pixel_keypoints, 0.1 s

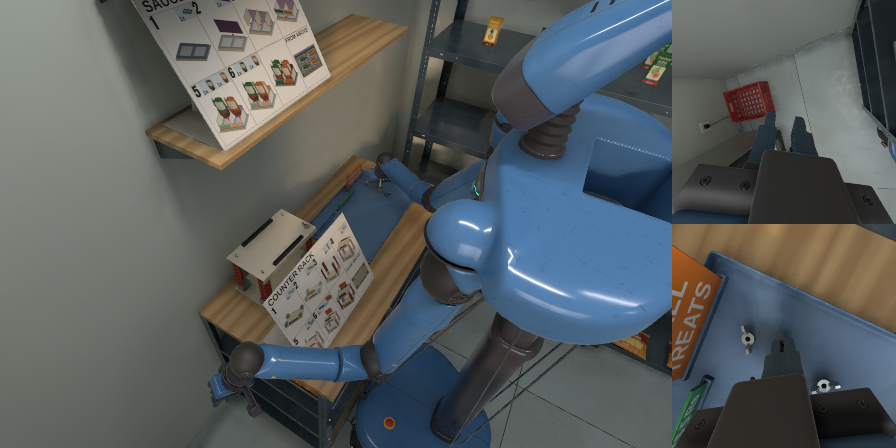R 190 -181 1740, -5 33 94, 100 -3 6, 3. L -296 449 976, -44 66 61, 77 -7 63, 21. Base. Camera 1984, 2 -69 -73

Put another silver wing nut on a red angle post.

R544421498539439499541439498 L398729500 B500500500
